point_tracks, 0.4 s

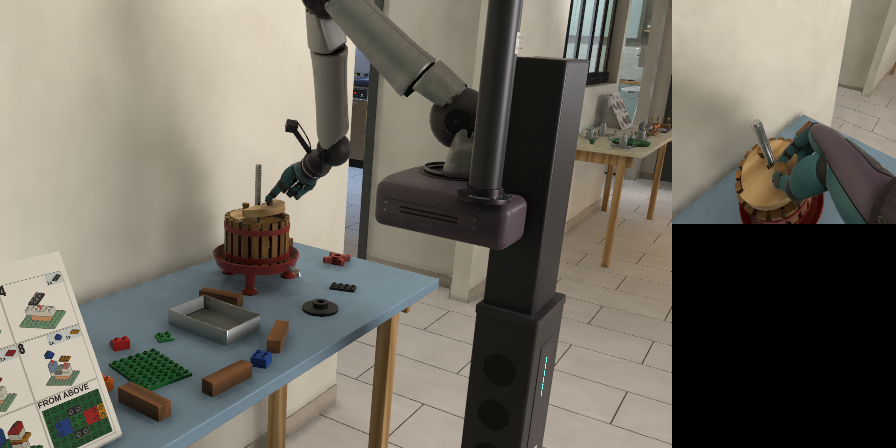R -157 -68 1670, -73 65 21, 7 -24 97, 5, tips 15 33 124, 15 60 126, 6 45 63, -10 43 55, -22 42 50. Base. Camera 620, 5 -96 -27
0: (305.5, 161.5, 1.645)
1: (269.1, 196.0, 1.658)
2: (270.7, 193.9, 1.682)
3: (0.015, 0.033, 0.124)
4: (0.015, 0.060, 0.126)
5: (0.006, 0.045, 0.063)
6: (-0.010, 0.043, 0.055)
7: (-0.022, 0.042, 0.050)
base: (0.000, 0.000, 0.000)

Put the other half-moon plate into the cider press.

0: (301.1, 161.3, 1.647)
1: (267.7, 197.9, 1.667)
2: (269.2, 196.0, 1.686)
3: (0.017, 0.044, 0.121)
4: (0.018, 0.049, 0.122)
6: (-0.011, 0.044, 0.055)
